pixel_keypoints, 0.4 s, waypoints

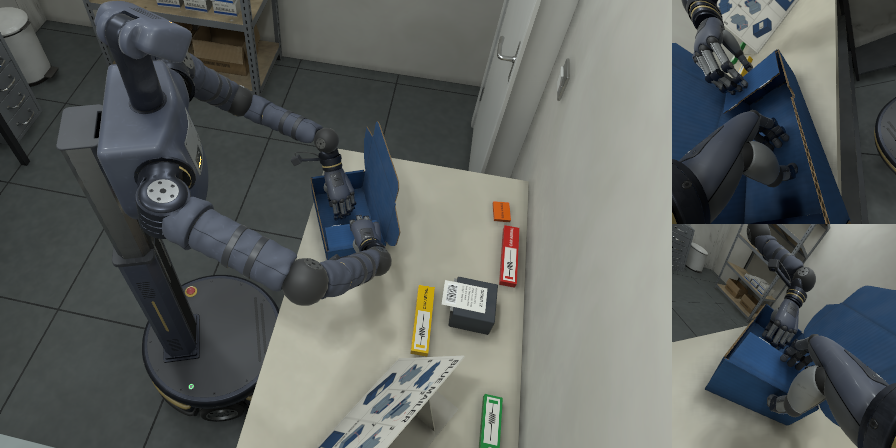R 59 46 1639, -6 27 96, -14 -96 26, 56, tips 15 11 124, 21 83 125, 4 82 125, -13 83 122, -27 82 111. L -5 -45 1785, -1 59 81, -36 -75 55, 35, tips 15 -23 125, 21 -75 126, 4 -72 125, -13 -72 121, -28 -74 109. Base. Camera 1437, 1 -59 -81

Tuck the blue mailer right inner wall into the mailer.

R522496519521538511518515513t500512499i499494500m500497500r500493500l499496498 L497442509492466510501492506t498515501i500499501m500500500r500500500l500500500 B500500500
